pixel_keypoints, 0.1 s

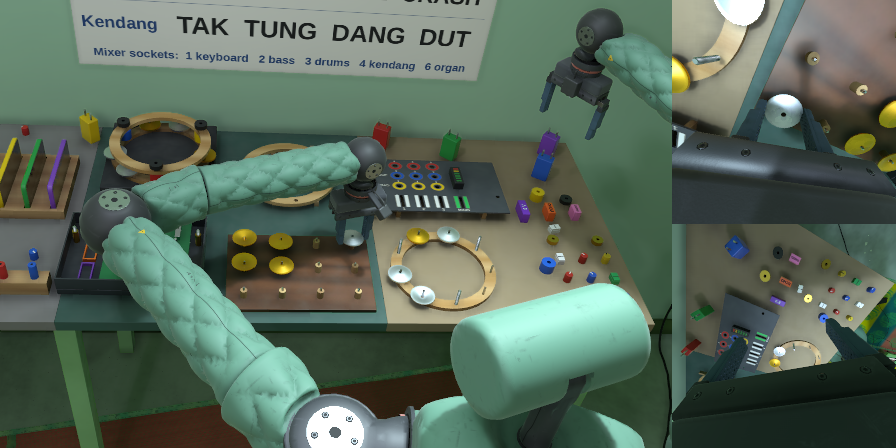R 494 -223 1635, -10 73 67, 66 56 -51, 110. L 36 24 1659, -10 74 67, -94 16 -31, 48. Base. Camera 1166, 10 -74 -67

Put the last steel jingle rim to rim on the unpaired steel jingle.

R746270500 L529442484509510485535502484 B500500500
